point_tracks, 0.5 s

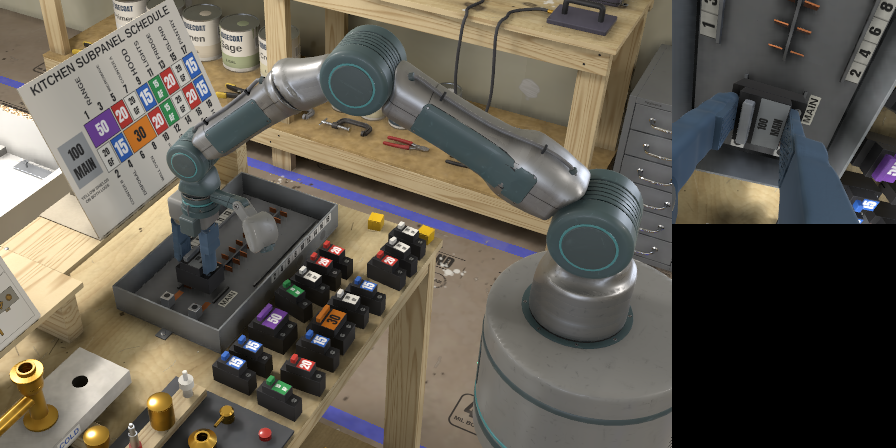R -242 75 1712, 0 78 62, 87 31 -39, 45. Base. Camera 2065, 0 -79 -62
0: (200.5, 212.2, 1.638)
1: (192.3, 257.2, 1.725)
2: (220.4, 268.4, 1.699)
base: (0.000, 0.000, 0.000)

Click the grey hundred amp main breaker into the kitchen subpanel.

0: (202.5, 214.6, 1.641)
1: (196.2, 260.2, 1.726)
2: (220.1, 269.8, 1.704)
